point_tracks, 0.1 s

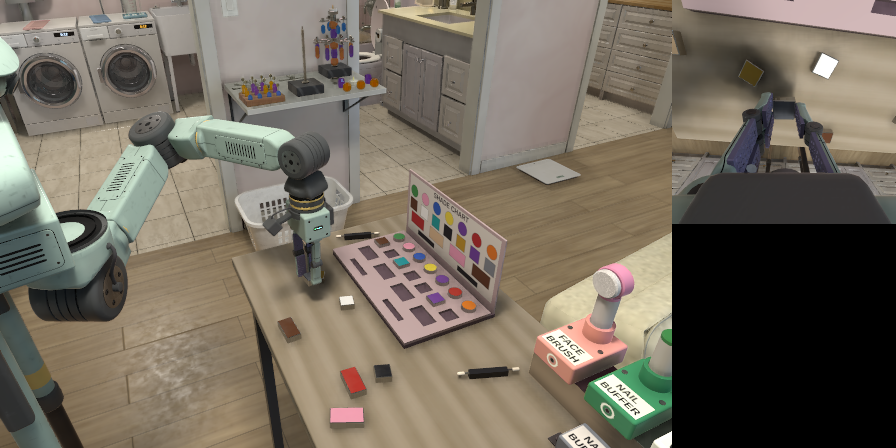R -49 92 976, 2 86 51, 48 44 -76, 27. Base. Camera 1492, -3 -85 -52
0: (306.9, 217.2, 0.914)
1: (305.0, 263.6, 0.993)
2: (315.6, 275.7, 0.958)
base: (0.000, 0.000, 0.000)

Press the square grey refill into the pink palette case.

0: (332.5, 218.4, 0.896)
1: (330.4, 267.0, 0.972)
2: (338.6, 276.1, 0.946)
